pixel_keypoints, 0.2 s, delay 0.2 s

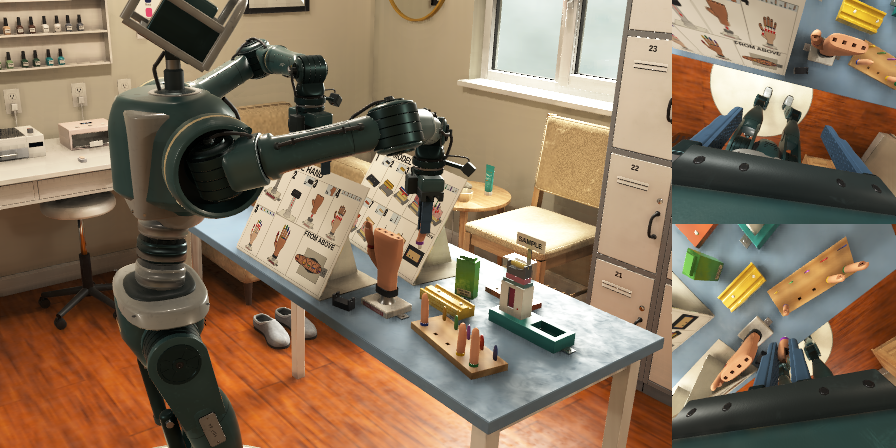R 190 4 1605, -3 94 34, 11 34 -93, 15. L -58 -137 1677, -1 94 34, 59 28 -76, 110. Base. Camera 806, 1 -94 -35

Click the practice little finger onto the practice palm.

R578398515577474511574479520 L473329500 B500500500
